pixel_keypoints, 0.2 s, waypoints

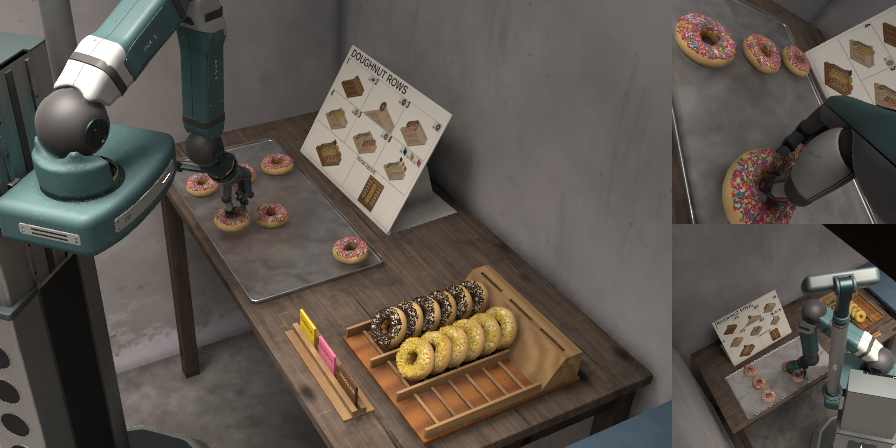R -215 -30 1911, 3 86 51, 46 -47 76, 13, tips 15 26 125, 15 66 126, 6 43 70. Base. Camera 1903, 1 -82 -57

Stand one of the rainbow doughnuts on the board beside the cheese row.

R405395480407472485412466479t501507498i501491498m500500498 B500500500
